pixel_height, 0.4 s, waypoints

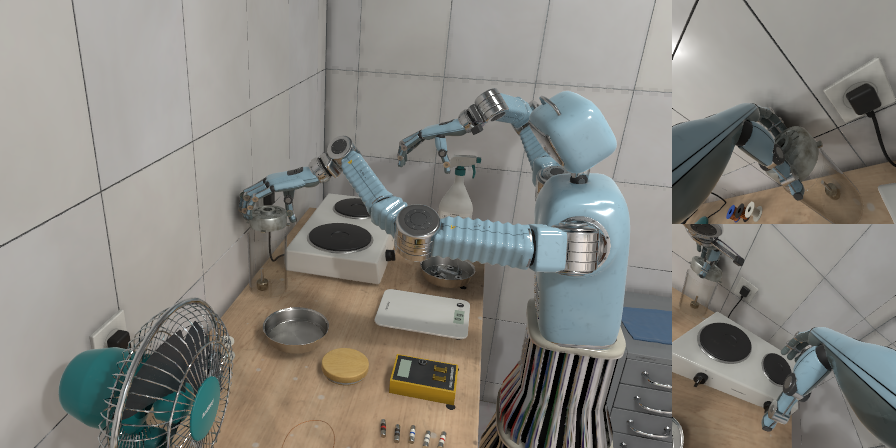R 263 494 1531, 0 100 0, -91 0 42, 108, tips 16 23 126, 25 155 127, 7 155 127, -11 156 122, -28 156 103. L -150 563 1309, -13 99 -2, 99 13 8, 98, tips 17 -30 127, 25 -145 127, 6 -145 127, -12 -138 122, -27 -140 106. Camera 777, 1 41 91, 100 -3 0

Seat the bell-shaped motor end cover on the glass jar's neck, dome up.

R423164283500500500500 L268215210501498502485t499488501i499513502m500508501r500502500l500501500
